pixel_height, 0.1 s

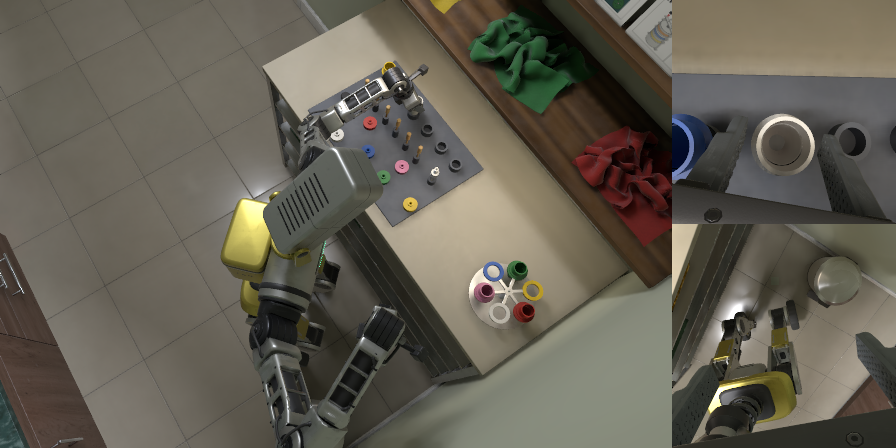R 98 1193 137, 0 100 0, -24 0 -97, 110. L 287 1572 975, 47 87 18, 36 0 -93, 57. Base. Camera 1666, 1 95 32, 100 -1 0

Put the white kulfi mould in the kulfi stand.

R374341473 L416101094500500500469
